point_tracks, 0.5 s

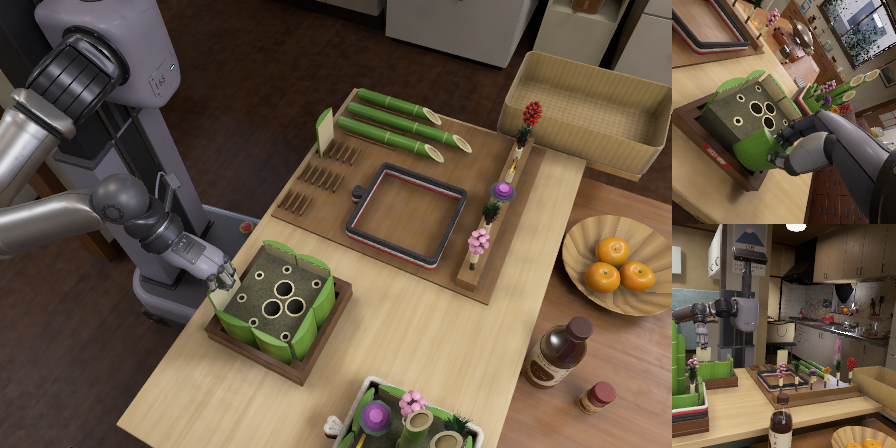R -188 88 809, 6 57 82, 90 32 -29, 7, tips 13 29 104, 20 49 105, 6 48 105, -9 36 47. Base. Camera 851, -4 -56 -83
0: (196.0, 237.1, 0.711)
1: (210.5, 275.3, 0.813)
2: (224.6, 281.3, 0.805)
3: (0.013, 0.029, 0.104)
4: (0.020, 0.049, 0.105)
5: (0.006, 0.048, 0.105)
6: (-0.009, 0.036, 0.047)
base: (0.000, 0.000, 0.000)

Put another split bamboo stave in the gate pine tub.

0: (199.8, 241.7, 0.721)
1: (215.7, 280.1, 0.822)
2: (226.0, 284.4, 0.816)
3: (0.015, 0.042, 0.100)
4: (0.019, 0.042, 0.102)
5: (0.005, 0.042, 0.102)
